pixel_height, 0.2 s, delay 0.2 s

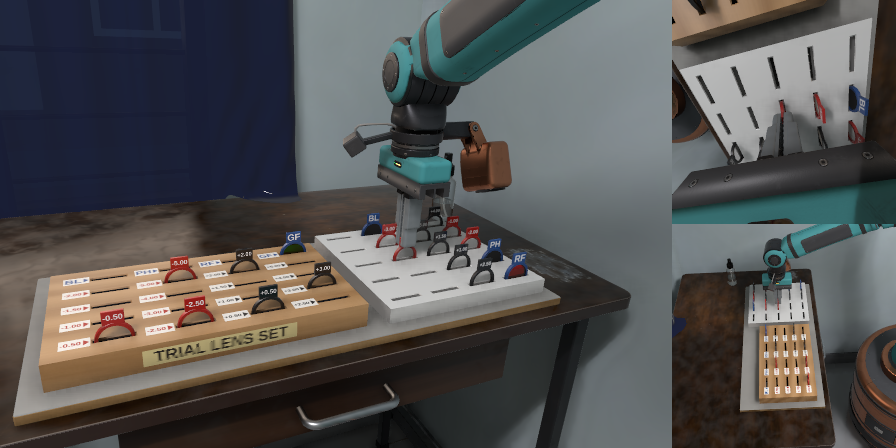R 111 272 684, 0 100 0, -41 0 91, 3. Camera 338, 2 35 94, 100 -4 0

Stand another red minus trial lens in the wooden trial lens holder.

R406229077500500500498
